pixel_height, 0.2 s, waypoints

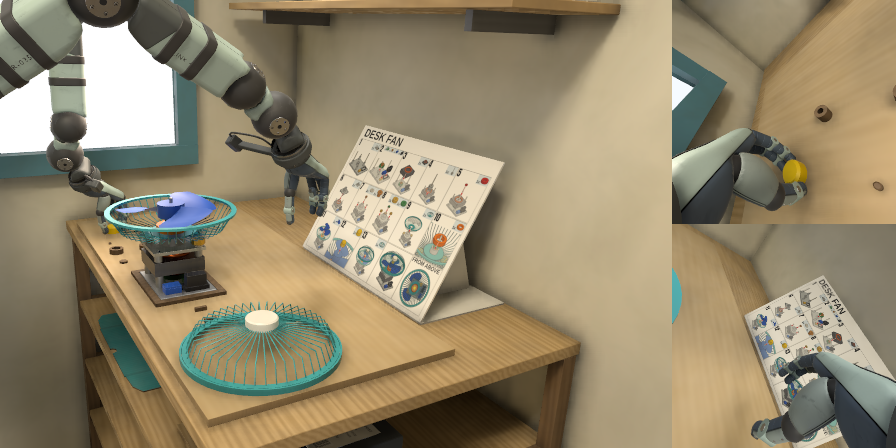R -43 306 1041, 0 100 -1, 57 0 82, 59, tips 12 3 104, 20 75 105, 5 75 105, -8 34 55. L -481 444 1350, 0 100 0, -49 0 -87, 21, tips 12 -20 105, 20 -54 105, 5 -53 105, -8 -34 55. Base. Camera 469, 1 30 96, 100 -4 0

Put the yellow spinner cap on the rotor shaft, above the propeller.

R303212164500500500500t500500500i500500500m500500500r500500500 L112226025500500500485t501487497i499506499m500503499r500500497 B500499500
